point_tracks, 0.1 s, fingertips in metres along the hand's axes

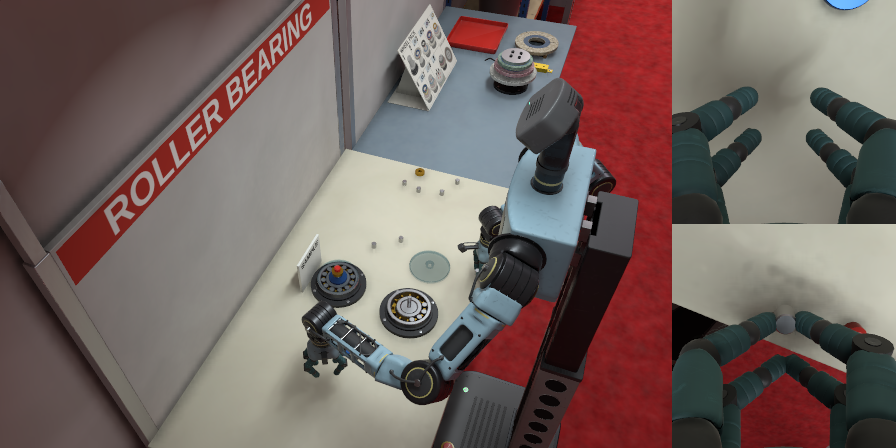R 460 144 1856, 5 69 72, -4 -72 69, 9, tips 18 -11 130, 19 14 130, -19 6 128, -19 -4 127. L -27 381 1596, 5 69 72, 99 -11 3, 37, tips 18 27 131, 19 -27 131, -19 -26 131, -19 26 131. Base. Camera 1499, -5 -69 -72
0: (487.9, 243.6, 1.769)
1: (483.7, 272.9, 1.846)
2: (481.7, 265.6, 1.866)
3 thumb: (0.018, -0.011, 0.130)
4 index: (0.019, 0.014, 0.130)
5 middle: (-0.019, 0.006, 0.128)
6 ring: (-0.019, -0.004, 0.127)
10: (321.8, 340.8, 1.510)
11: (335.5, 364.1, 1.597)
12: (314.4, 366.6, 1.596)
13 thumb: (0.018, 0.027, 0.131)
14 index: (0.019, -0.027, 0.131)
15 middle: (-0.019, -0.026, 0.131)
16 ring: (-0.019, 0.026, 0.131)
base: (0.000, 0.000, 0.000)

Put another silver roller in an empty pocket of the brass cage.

0: (485.1, 239.2, 1.746)
1: (481.0, 267.9, 1.826)
2: (479.1, 262.9, 1.840)
3 thumb: (0.018, 0.007, 0.120)
4 index: (0.019, -0.017, 0.112)
5 middle: (-0.019, -0.016, 0.115)
6 ring: (-0.019, 0.017, 0.113)
10: (321.8, 340.8, 1.510)
11: (335.5, 364.1, 1.597)
12: (314.3, 366.6, 1.596)
